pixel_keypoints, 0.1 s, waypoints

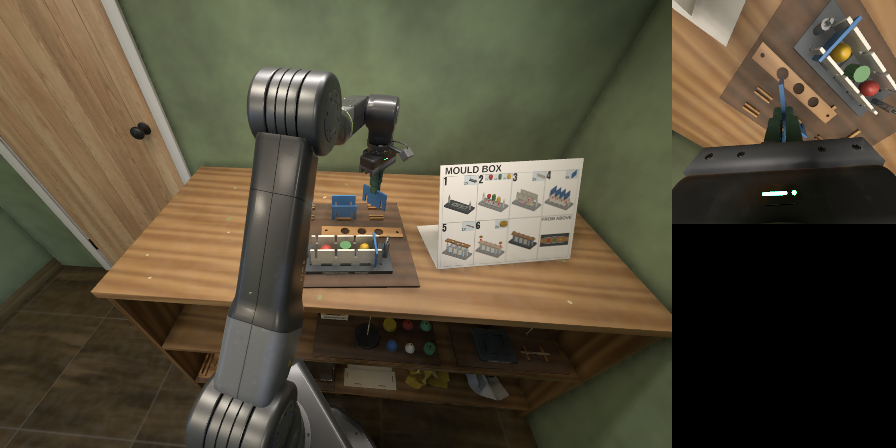R 117 -106 807, 1 74 67, -68 49 -54, 5. Base. Head -34 42. Camera 1489, 0 -74 -67

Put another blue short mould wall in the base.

R539397473537451472533454479 B500500500
